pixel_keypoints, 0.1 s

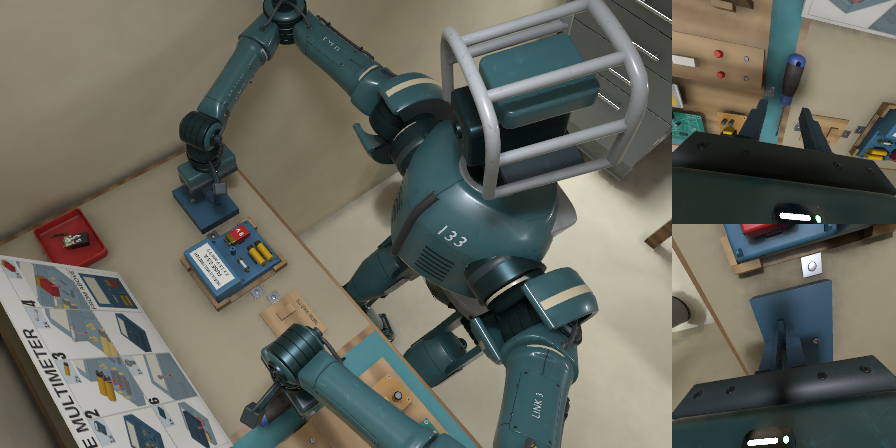R -271 -63 1107, -9 53 85, -77 51 -40, 8. L -73 276 828, -10 52 85, -60 -72 36, 45. Base. Camera 970, 10 -52 -85

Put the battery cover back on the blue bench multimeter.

R371401495381449494373455497 L458712511 B500500500
